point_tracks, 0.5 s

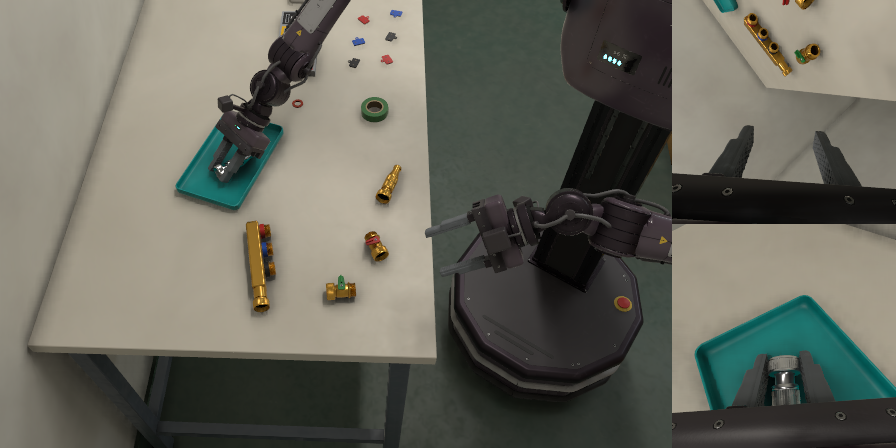R -247 -112 1402, -54 80 27, -66 -60 45, 31. L 171 45 1075, -90 31 32, 38 90 19, 60. Camera 1902, -4 -57 -82
0: (247.7, 123.4, 1.370)
1: (226.2, 177.2, 1.390)
2: (212.2, 163.7, 1.413)
10: (511.3, 227.8, 1.037)
11: (447.8, 272.1, 1.083)
12: (430.7, 228.1, 1.068)

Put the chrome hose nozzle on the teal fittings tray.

0: (248.0, 123.5, 1.371)
1: (229.3, 180.2, 1.386)
2: (209.5, 161.1, 1.419)
10: (511.1, 227.9, 1.037)
11: (447.6, 272.2, 1.083)
12: (430.5, 228.2, 1.068)
